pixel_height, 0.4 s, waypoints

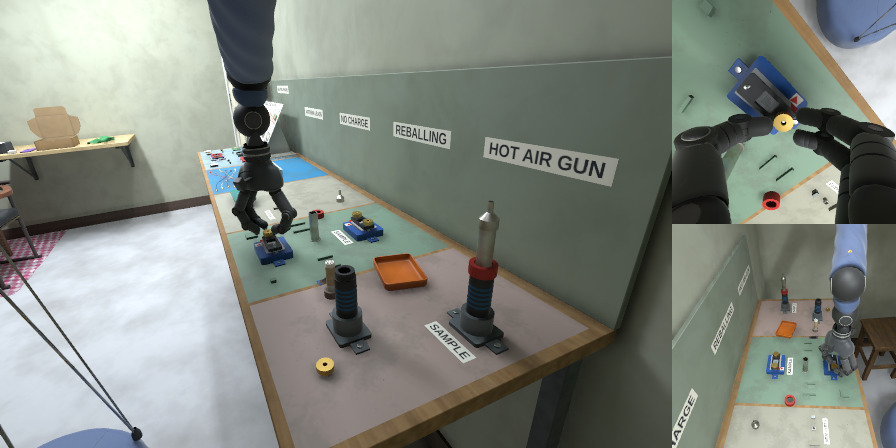R -186 337 764, -1 100 0, -90 -1 44, 25, tips 0 -25 159, 15 23 161, -15 22 161. Base. Camera 383, -2 39 92, 100 6 0

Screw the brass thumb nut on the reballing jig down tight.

R267231046501414500501t500500500i500500500m500500500 B500500500
